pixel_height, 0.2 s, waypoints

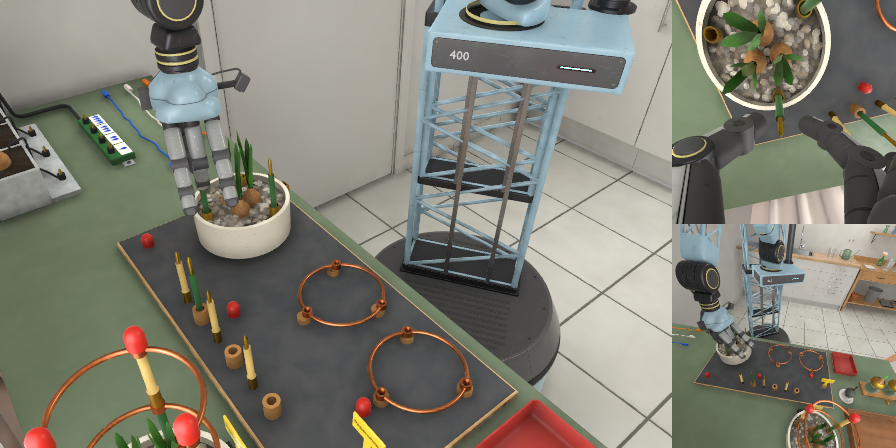R -230 508 782, 1 100 -6, 35 -6 -93, 33, tips 0 -31 176, 30 124 158, 0 26 178, -30 121 160. Camera 684, -1 62 78, 100 1 0

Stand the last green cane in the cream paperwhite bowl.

R193151217500508500497t500502500i500501500m500501499r500503497
